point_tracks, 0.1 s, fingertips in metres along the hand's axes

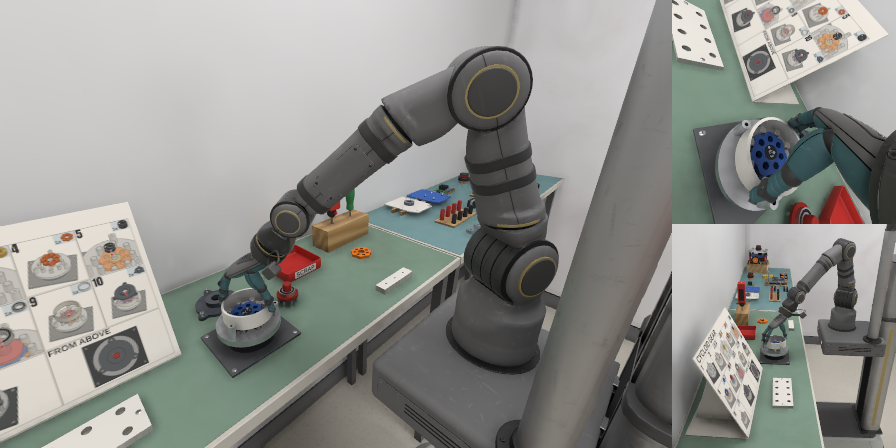R -169 151 599, 2 92 40, -96 -9 25, 81, tips 13 -12 102, 18 90 104, 3 88 105. Base. Camera 453, -1 -92 -39
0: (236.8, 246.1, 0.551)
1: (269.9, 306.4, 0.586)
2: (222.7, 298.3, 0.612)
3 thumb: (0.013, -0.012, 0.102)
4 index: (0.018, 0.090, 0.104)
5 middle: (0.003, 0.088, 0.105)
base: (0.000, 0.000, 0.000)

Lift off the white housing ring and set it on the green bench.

0: (232.4, 234.8, 0.539)
1: (264.8, 296.8, 0.575)
2: (220.0, 289.5, 0.598)
3 thumb: (0.013, -0.001, 0.105)
4 index: (0.017, 0.081, 0.106)
5 middle: (0.003, 0.081, 0.106)
